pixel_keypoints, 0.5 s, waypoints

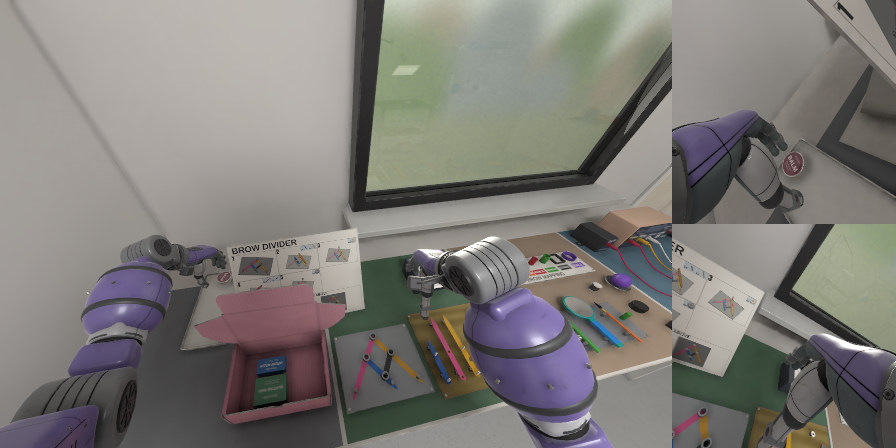R 180 142 494, 0 77 64, 3 -64 77, 96, tips 15 -12 123, 21 106 124, 4 106 125, -13 107 122. L -378 156 693, -3 77 63, -25 61 -76, 59, tips 15 -10 124, 21 -84 125, 4 -84 125, -13 -84 122. Base. Camera 635, 0 -77 -64

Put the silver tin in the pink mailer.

R595538499 L369519538374577531391545538t500500500i500500500m500500500r500500500 B500500500
